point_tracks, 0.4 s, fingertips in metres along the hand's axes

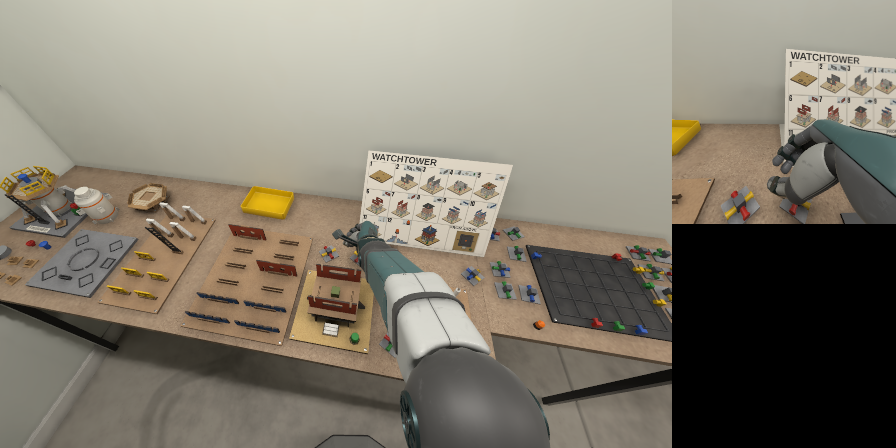R 40 45 781, -48 27 83, 57 -63 53, 14, tips 15 32 124, 24 61 125, 6 62 125. Base. Head 91 50. Camera 732, 0 -64 -77
0: (372.7, 228.0, 0.681)
1: (345.2, 242.0, 0.772)
2: (351.4, 234.4, 0.790)
3 thumb: (0.015, 0.032, 0.124)
4 index: (0.024, 0.061, 0.125)
5 middle: (0.006, 0.062, 0.125)
base: (0.000, 0.000, 0.000)
head: (1.581, 0.874)

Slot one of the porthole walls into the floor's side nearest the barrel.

0: (372.5, 228.1, 0.681)
1: (345.2, 242.0, 0.772)
2: (351.4, 234.4, 0.790)
base: (0.008, 0.000, 0.046)
head: (1.579, 0.874)
